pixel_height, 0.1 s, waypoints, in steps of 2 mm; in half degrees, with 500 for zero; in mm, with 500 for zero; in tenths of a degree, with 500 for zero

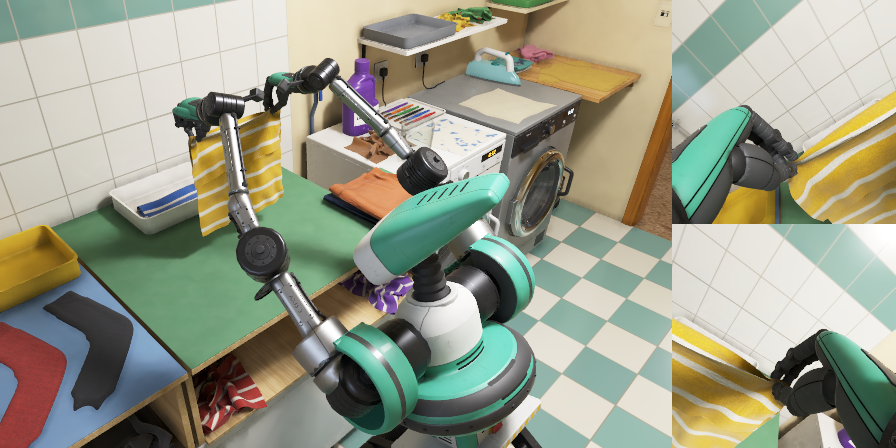R -169 562 1401, -34 90 27, -63 -43 65, 0, tips 15 40 123, 24 53 125, 6 53 125, -10 43 56, -22 42 51. L -334 560 1234, -27 90 35, 63 44 -64, 0, tips 14 -36 125, 23 -48 125, 4 -50 126, -10 -43 56, -22 -42 51. Base. Camera 1791, 0 55 83, 100 0 0

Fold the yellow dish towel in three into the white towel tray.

R270107614500500500500t502517493i498491497m499494497r500499501l500500500 L195132615500500500500t503476490i497511495m501511494r500500500l501501501 B529500500
